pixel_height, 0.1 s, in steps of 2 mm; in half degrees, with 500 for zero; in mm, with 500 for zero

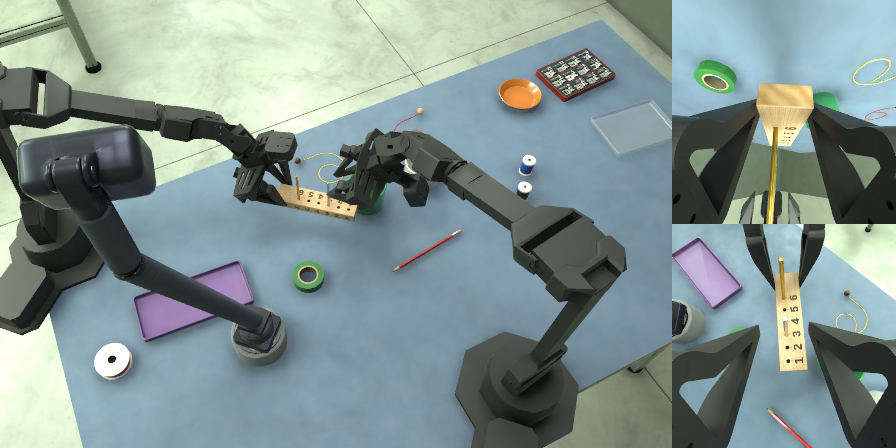R -15 913 672, -61 77 19, 27 -2 96, 44. L -117 991 709, 55 83 -13, 25 -2 97, 39. Camera 1921, -2 84 54, 100 2 0

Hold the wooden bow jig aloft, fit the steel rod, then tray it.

R346183514500500500499 L285193465500500500495
